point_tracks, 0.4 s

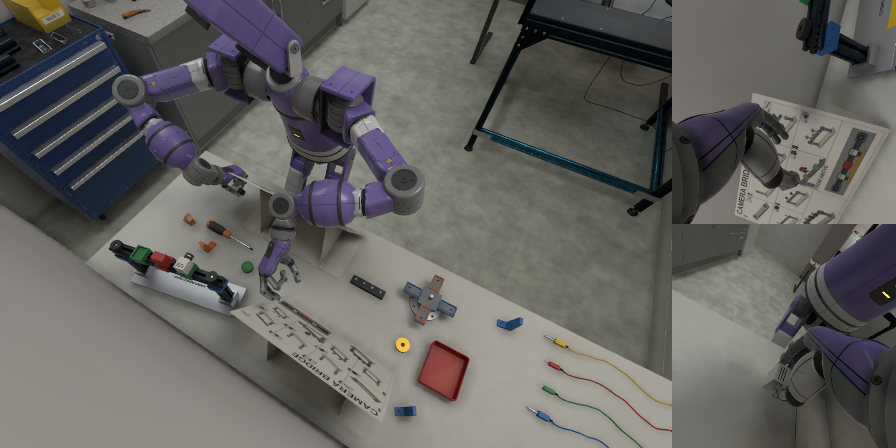R -372 -137 1237, -1 52 86, 63 -66 41, 24, tips 15 28 124, 23 67 125, 6 67 125, -10 41 57. L -133 166 881, 40 81 43, 75 -56 35, 53, tips 15 -12 124, 23 -81 125, 6 -81 125, -10 -40 66. Base. Camera 1063, 1 -52 -85
0: (226.3, 164.6, 1.134)
1: (230.6, 189.8, 1.228)
2: (239.6, 182.5, 1.246)
3: (0.015, 0.028, 0.124)
4: (0.023, 0.067, 0.125)
5: (0.006, 0.067, 0.125)
6: (-0.010, 0.041, 0.057)
10: (262.6, 250.7, 0.830)
11: (296.0, 277.2, 0.894)
12: (273.8, 294.4, 0.868)
13: (0.015, -0.012, 0.124)
14: (0.023, -0.081, 0.125)
15: (0.006, -0.081, 0.125)
16: (-0.010, -0.040, 0.066)
base: (0.000, 0.000, 0.000)

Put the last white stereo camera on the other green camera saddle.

0: (225.8, 163.5, 1.129)
1: (231.7, 187.6, 1.226)
2: (237.7, 182.7, 1.238)
3: (0.017, 0.050, 0.116)
4: (0.022, 0.054, 0.122)
5: (0.005, 0.056, 0.120)
6: (-0.010, 0.042, 0.056)
10: (262.6, 250.6, 0.830)
11: (296.0, 277.1, 0.894)
12: (273.7, 294.4, 0.868)
13: (0.015, -0.013, 0.124)
14: (0.023, -0.080, 0.125)
